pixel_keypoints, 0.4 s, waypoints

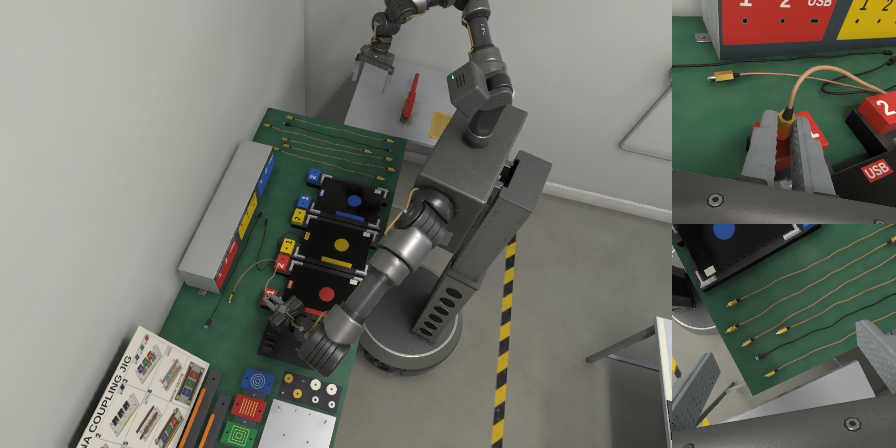R 120 -502 1599, -21 73 65, -87 -45 22, 110. L -220 248 1480, -67 -38 63, 71 -59 40, 12. Base. Camera 1475, 5 -51 -86

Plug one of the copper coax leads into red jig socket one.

R540240500547300500515279500 L455640506436610505431616508 B500500500
